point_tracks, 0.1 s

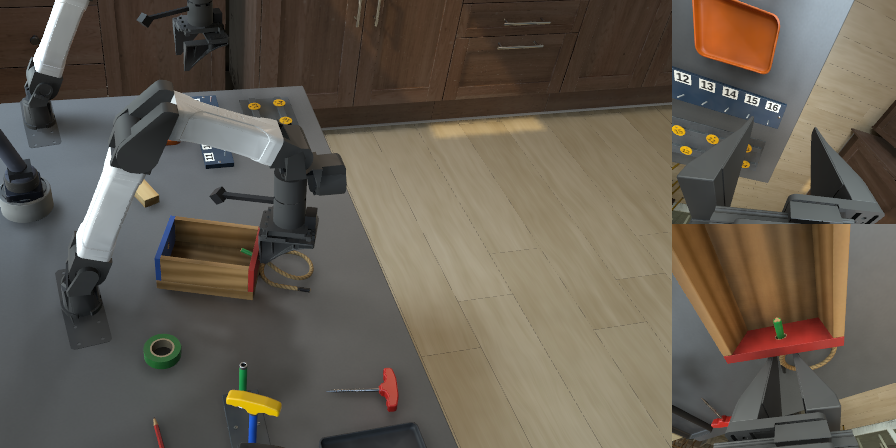R -133 56 1457, -6 77 64, 9 -63 77, 20. L -361 -390 1842, -10 76 64, -38 -62 68, 75. Camera 1075, 9 -75 -66
0: (264.0, 202.6, 1.381)
1: (262.0, 260.6, 1.442)
2: (265.4, 246.3, 1.473)
10: (179.9, 9.7, 1.765)
11: (176.6, 47.8, 1.875)
12: (186.7, 67.3, 1.810)

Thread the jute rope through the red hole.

0: (264.1, 198.2, 1.374)
1: (261.3, 257.3, 1.433)
2: (265.0, 241.8, 1.467)
10: (180.0, 9.7, 1.765)
11: (176.6, 47.9, 1.875)
12: (186.8, 67.3, 1.810)
